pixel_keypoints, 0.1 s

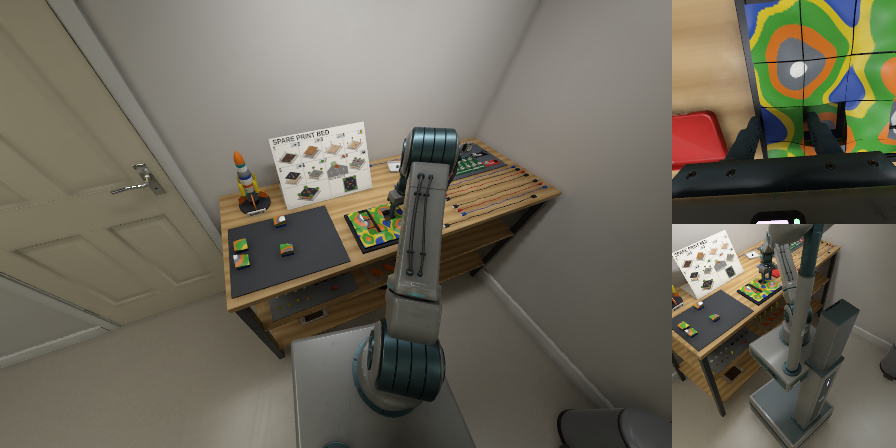R 264 -46 950, 0 66 75, -94 26 -22, 55. Base. Camera 715, 0 -66 -75

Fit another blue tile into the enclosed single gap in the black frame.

R568446489569476490554483490 B500500500
